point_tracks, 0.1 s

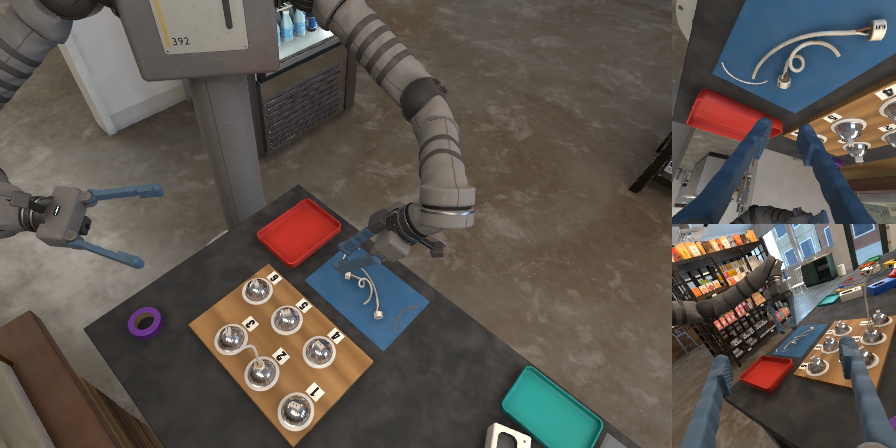R -335 1 721, 99 10 6, -6 91 -41, 124. L 17 65 809, -62 38 69, -26 73 -64, 31. Camera 756, 4 -62 -78
0: (74.7, 216.9, 0.714)
1: (155.0, 188.1, 0.751)
2: (134.0, 262.3, 0.692)
10: (386.8, 234.2, 0.726)
11: (340.6, 266.3, 0.792)
12: (346.8, 246.3, 0.825)

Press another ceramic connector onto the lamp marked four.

0: (74.6, 217.0, 0.714)
1: (154.9, 188.1, 0.751)
2: (133.9, 262.4, 0.691)
10: (391.0, 234.7, 0.732)
11: (343.4, 265.0, 0.797)
12: (349.3, 244.7, 0.829)
